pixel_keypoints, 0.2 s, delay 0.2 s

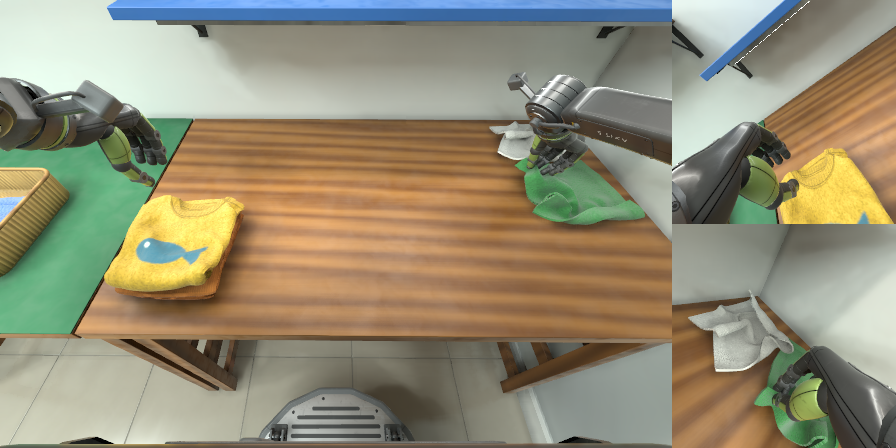R 458 -140 658, 3 52 85, 94 -30 14, 0, tips 16 38 125, 22 52 126, 9 53 126, -12 47 122, -28 49 109. L -285 -87 444, 5 53 85, 1 85 -53, 29, tips 15 -25 124, 21 -69 126, 4 -69 126, -12 -70 122, -28 -72 109. Base. Head 0 52. Camera 487, 0 -62 -78

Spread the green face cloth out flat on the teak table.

R731350430692419441699415442t505542476i497476488m496487493r500501499l500500500 L256311501311435498322397504t500500500i500500500m500500500r500500500l500500500 B500500500 E501500
